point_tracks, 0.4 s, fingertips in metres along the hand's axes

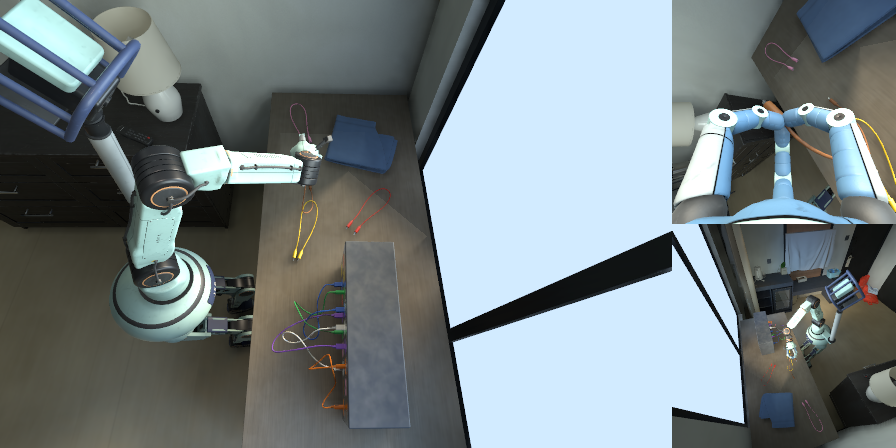R -106 -250 1104, -10 -41 91, 13 90 42, 2, tips 0 -8 131, 8 2 134, -10 3 133. Base. Camera 1208, 5 -45 -89
0: (304.2, 157.0, 0.995)
1: (303.1, 146.0, 1.100)
2: (304.2, 152.3, 1.109)
3 thumb: (0.000, -0.008, 0.131)
4 index: (0.008, 0.002, 0.134)
5 middle: (-0.010, 0.003, 0.133)
base: (0.000, 0.000, 0.000)

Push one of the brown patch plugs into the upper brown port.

0: (299.7, 135.6, 0.890)
1: (303.2, 120.5, 0.987)
2: (304.4, 127.1, 0.997)
3 thumb: (0.000, -0.004, 0.128)
4 index: (-0.006, -0.003, 0.124)
5 middle: (0.002, -0.001, 0.125)
